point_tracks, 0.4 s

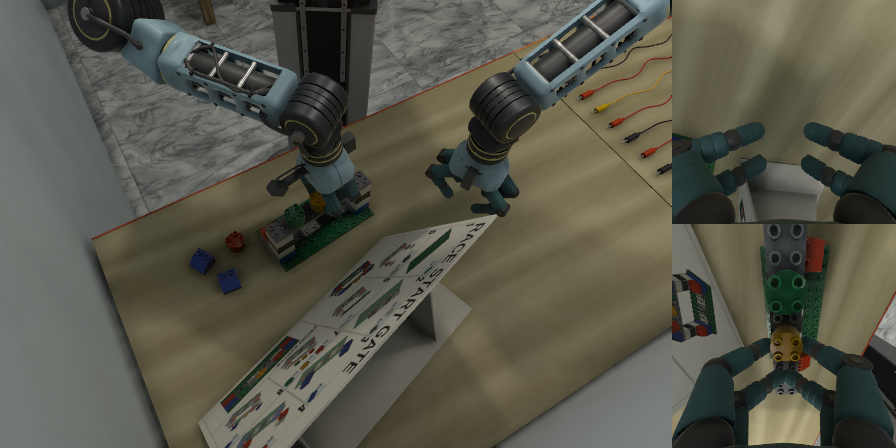R -9 -48 808, 8 40 91, -59 -72 37, 25, tips 18 -18 130, 19 23 131, -19 6 126, -19 -5 126. L 215 -43 834, 0 48 88, 82 50 -27, 33, tips 19 25 109, 19 -24 109, -19 -25 109, -19 24 109. Base. Camera 792, 0 -48 -88
0: (321.6, 153.8, 0.698)
1: (337.6, 202.7, 0.800)
2: (321.4, 183.5, 0.816)
3: (0.018, -0.018, 0.130)
4: (0.019, 0.023, 0.131)
5: (-0.019, 0.006, 0.126)
6: (-0.019, -0.005, 0.126)
10: (483.0, 154.0, 0.729)
11: (478.4, 204.9, 0.827)
12: (450.1, 189.5, 0.841)
13: (0.019, 0.025, 0.109)
14: (0.019, -0.024, 0.109)
15: (-0.019, -0.025, 0.109)
16: (-0.019, 0.024, 0.109)
base: (0.000, 0.000, 0.000)

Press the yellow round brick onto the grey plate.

0: (320.9, 155.2, 0.700)
1: (338.3, 204.5, 0.801)
2: (320.5, 183.2, 0.819)
3: (0.018, -0.021, 0.130)
4: (0.019, 0.026, 0.131)
5: (-0.019, 0.009, 0.126)
6: (-0.019, -0.009, 0.126)
10: (483.1, 154.6, 0.728)
11: (478.5, 205.3, 0.827)
12: (450.3, 190.0, 0.841)
14: (0.019, -0.025, 0.109)
16: (-0.019, 0.025, 0.109)
